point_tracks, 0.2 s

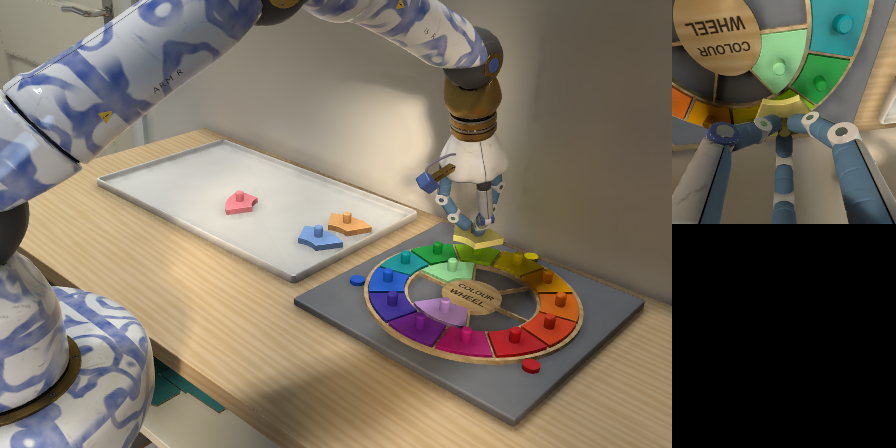R 197 -2 1049, 13 79 59, -18 -57 80, 9, tips 0 -12 146, 11 6 146, -12 7 146. Base. Camera 543, 3 -90 -44
0: (472.8, 148.9, 0.978)
1: (477.7, 227.2, 1.037)
2: (470.8, 215.4, 1.061)
3: (0.000, -0.012, 0.146)
4: (0.011, 0.006, 0.146)
5: (-0.012, 0.007, 0.146)
base: (0.000, 0.000, 0.000)

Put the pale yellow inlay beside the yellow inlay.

0: (495.2, 164.4, 0.950)
1: (497.4, 241.9, 1.013)
2: (492.0, 233.5, 1.029)
3: (0.000, -0.005, 0.143)
4: (0.002, 0.001, 0.142)
5: (-0.004, 0.002, 0.141)
